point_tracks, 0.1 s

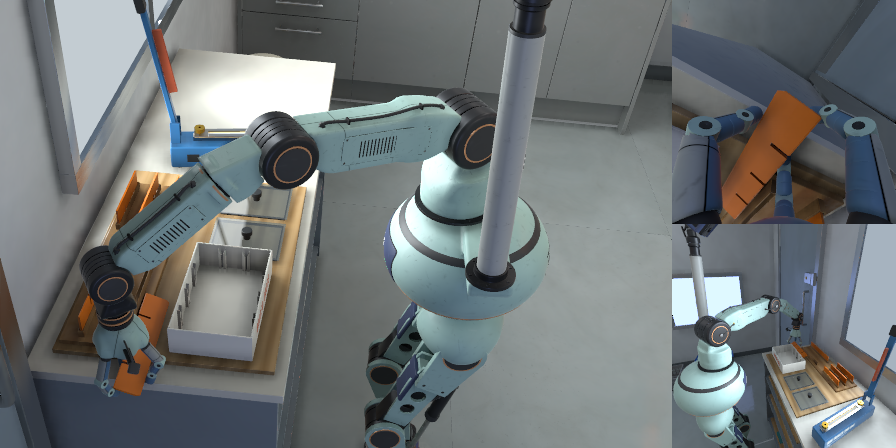R -375 277 1461, -1 77 63, -100 -5 4, 56, tips 0 -36 146, 31 18 146, -31 18 146. Base. Camera 1184, 7 -77 -64
0: (118.3, 329.9, 1.385)
1: (149.2, 376.5, 1.460)
2: (108.0, 374.3, 1.462)
3: (0.000, -0.036, 0.146)
4: (0.031, 0.018, 0.146)
5: (-0.031, 0.018, 0.146)
base: (0.000, 0.000, 0.000)

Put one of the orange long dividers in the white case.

0: (118.7, 329.4, 1.384)
1: (146.8, 376.0, 1.459)
2: (111.2, 374.0, 1.461)
3: (0.000, -0.031, 0.145)
4: (0.025, 0.014, 0.145)
5: (-0.025, 0.014, 0.145)
